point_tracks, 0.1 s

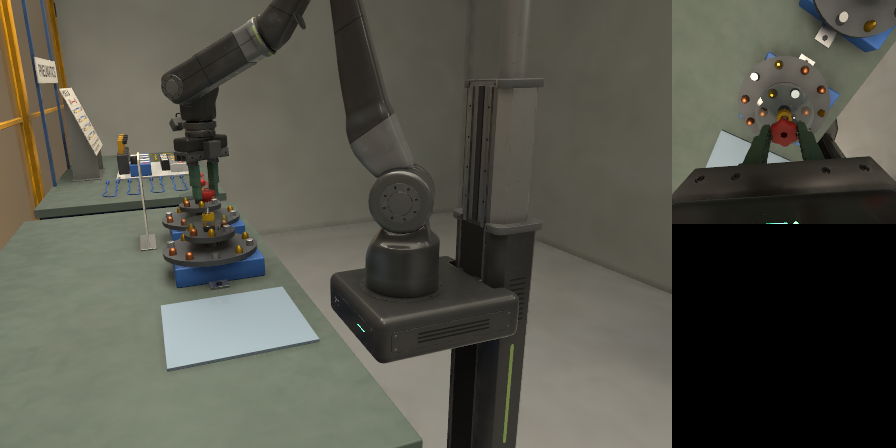R -286 -70 1126, 2 96 27, 58 -23 78, 35. Base. Camera 417, -2 -96 -27
0: (199.6, 135.8, 1.093)
1: (194.5, 193.3, 1.104)
2: (214.2, 188.7, 1.148)
base: (0.000, 0.000, 0.000)

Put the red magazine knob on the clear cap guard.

0: (199.9, 137.0, 1.095)
1: (197.0, 193.9, 1.110)
2: (212.4, 190.3, 1.144)
